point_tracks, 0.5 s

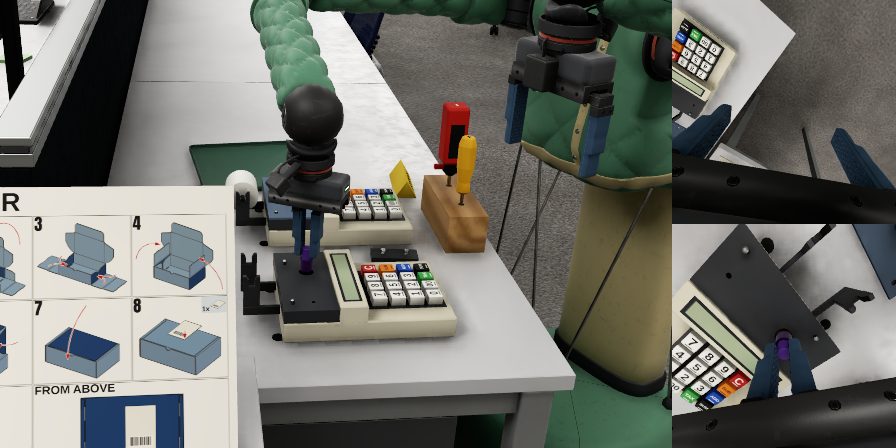R -43 35 1354, -5 90 43, -95 -17 25, 13. L 249 -88 1049, -5 90 43, 55 38 -74, 110. Base. Camera 711, 5 -90 -43
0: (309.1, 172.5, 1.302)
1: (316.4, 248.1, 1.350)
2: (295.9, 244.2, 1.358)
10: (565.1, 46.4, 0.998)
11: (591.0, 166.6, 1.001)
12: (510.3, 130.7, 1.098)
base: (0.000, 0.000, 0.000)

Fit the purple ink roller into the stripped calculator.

0: (308.2, 186.8, 1.311)
1: (311.5, 260.7, 1.361)
2: (299.0, 258.3, 1.366)
10: (565.0, 46.3, 0.998)
11: (590.9, 166.5, 1.001)
12: (510.2, 130.6, 1.098)
